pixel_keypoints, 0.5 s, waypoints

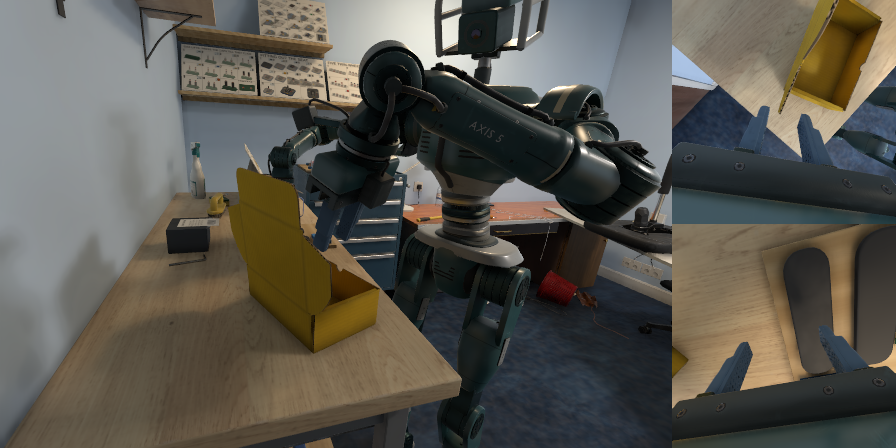R -166 10 995, -7 96 28, -31 -29 91, 82. L -3 15 446, -27 78 56, 66 -27 70, 36. Base. Camera 1267, 5 -95 -29

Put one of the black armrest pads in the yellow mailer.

R446462552 L524398501
